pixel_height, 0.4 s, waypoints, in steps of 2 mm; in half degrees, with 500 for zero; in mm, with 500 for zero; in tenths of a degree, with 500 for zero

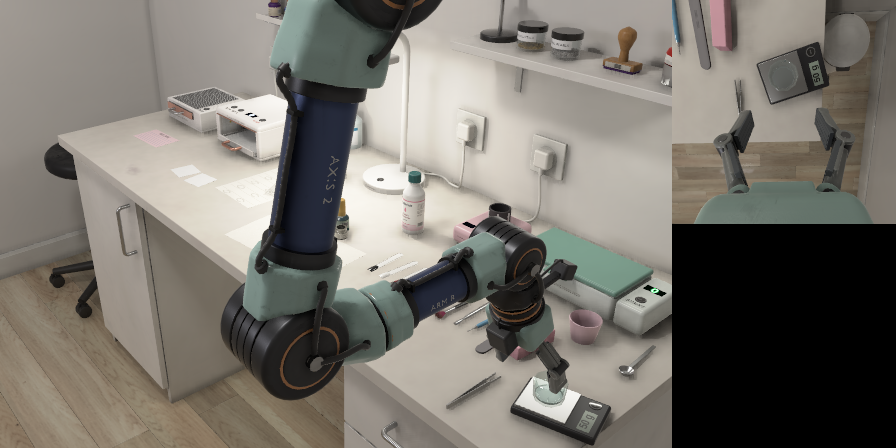R 264 654 812, 29 93 24, 64 0 -77, 78. Base. Camera 1511, 0 46 89, 100 1 0

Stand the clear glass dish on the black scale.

R522360439498500503500 B500500500
